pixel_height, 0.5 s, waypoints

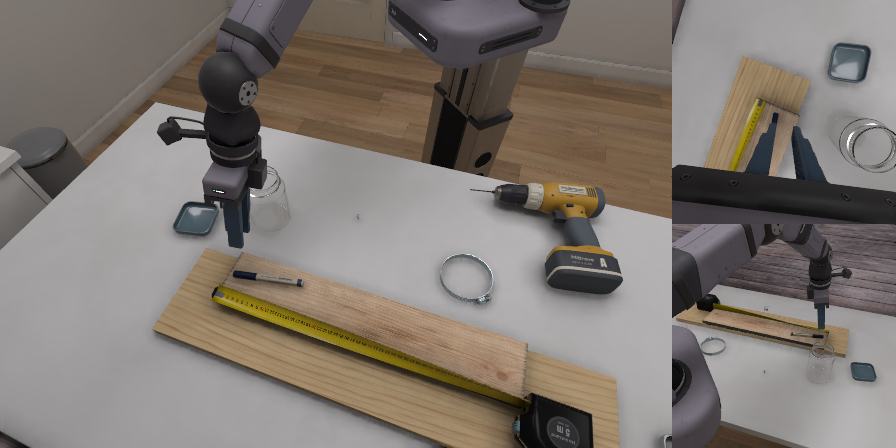R -189 536 386, -17 98 -13, 12 15 98, 26. Camera 670, -3 80 60, 100 4 0

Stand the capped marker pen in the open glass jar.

R235261081497506503500
